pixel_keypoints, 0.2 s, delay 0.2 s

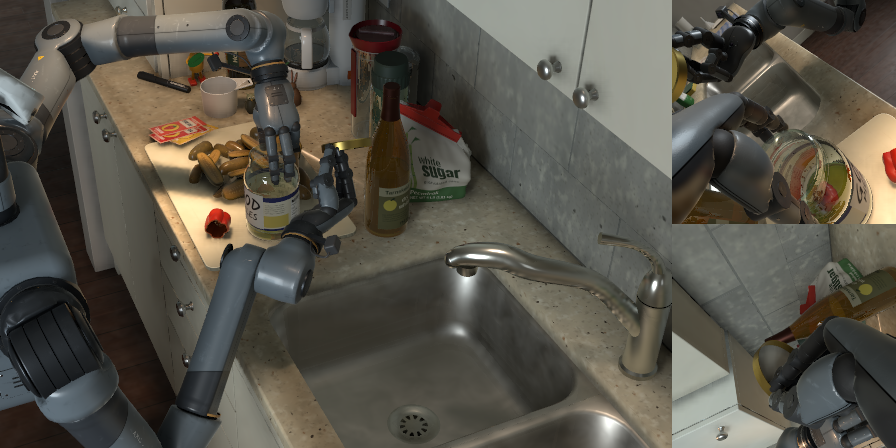R -4 -110 1640, -3 -100 9, 61 5 79, 0, tips 17 39 123, 24 52 125, 6 53 124, -14 43 56. L -112 -114 1834, -1 80 60, -34 -56 75, 91, tips 17 7 124, 28 -100 125, 6 -101 124, -13 -40 67. Camera 2075, 1 -80 -60

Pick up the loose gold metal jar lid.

R499508500492394499501396501t503515495i499489495m500494498r500500500 L434307497427371498447421495t500506498i501494498m500494500r500500499
